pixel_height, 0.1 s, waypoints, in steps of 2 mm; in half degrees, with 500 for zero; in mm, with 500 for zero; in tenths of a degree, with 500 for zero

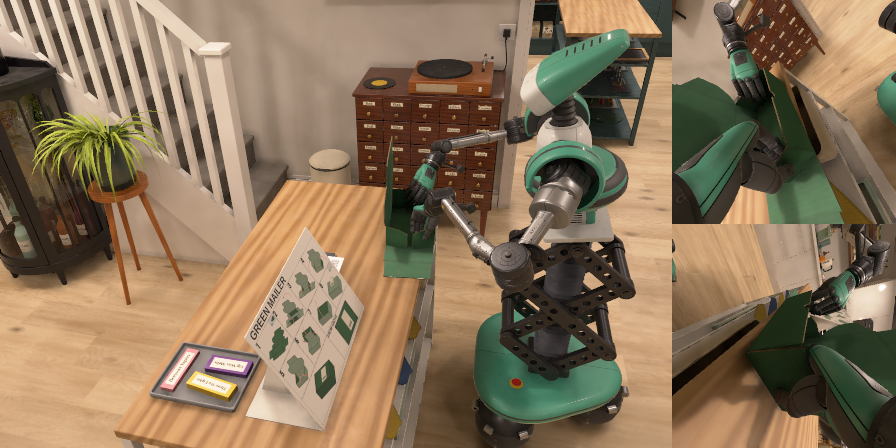R 212 1055 1729, -58 82 0, -11 -8 -99, 6, tips 16 39 123, 21 61 125, 4 60 125, -13 61 121, -28 62 109. L 219 1030 1477, -25 97 -4, -4 -5 -100, 0, tips 16 -40 123, 22 -53 126, 4 -50 123, -12 -47 122, -28 -49 109. Base. Camera 1884, -4 55 84, 100 6 0

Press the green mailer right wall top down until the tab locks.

R411204407501500508494t499503499i500498500m500497498r500499499l500500501 L424237422499500500501t504471485i497522490m501505497r501504498l500499500 B500500500
